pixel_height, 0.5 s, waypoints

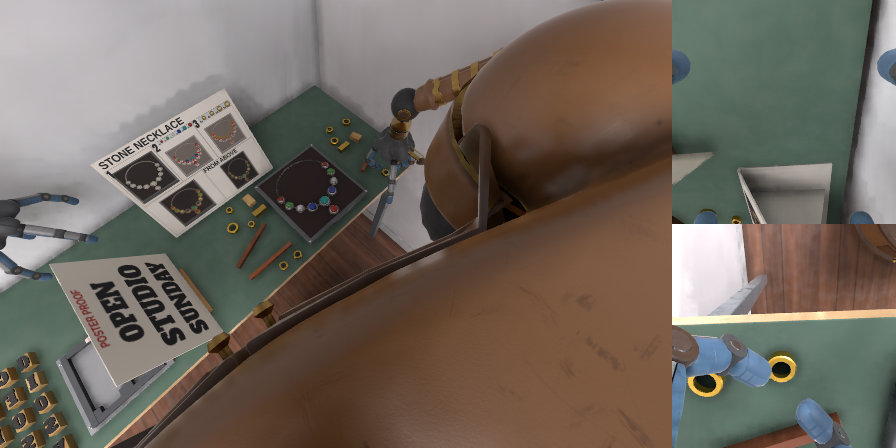R 192 772 561, 0 100 0, -100 0 5, 34, tips 0 -27 162, 146 0 158, 0 27 163, -146 0 157. L -760 643 239, 15 98 14, -99 13 10, 190, tips 0 105 179, 105 0 179, 0 -105 179, -105 0 179. Base. Camera 811, 0 92 40, 100 0 0

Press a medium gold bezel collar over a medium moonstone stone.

R385171016500500500499i500500501m500500500r500500500 L057236168500500500499t500500500i500500501m500500501r500500501 B500500500
